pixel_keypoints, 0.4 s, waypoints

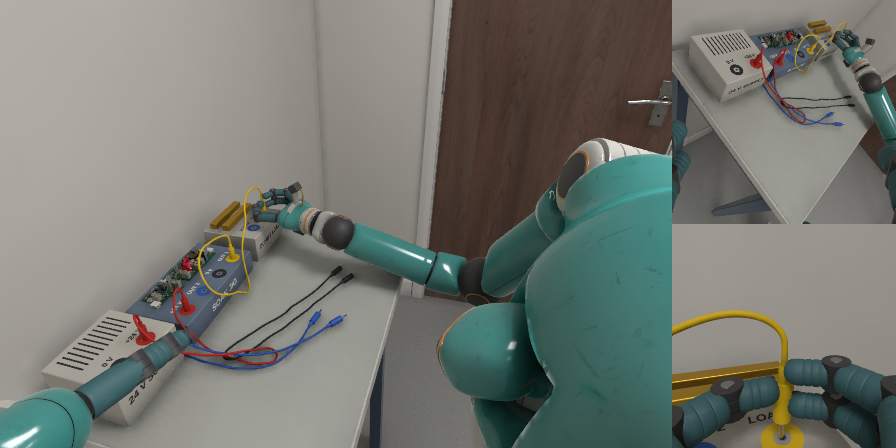R -179 -55 1016, -79 -31 53, 61 -48 63, 3, tips 0 -11 130, 12 8 131, -12 9 131. L -193 143 347, -7 10 99, 79 -60 12, 126, tips 0 75 145, 12 -74 147, -12 -74 147. Base. Camera 574, -3 -86 -51

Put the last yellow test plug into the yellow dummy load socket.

R462491504422470506427466502t500522482i500481486m500480487 L157858498339675499186848498 B499500500
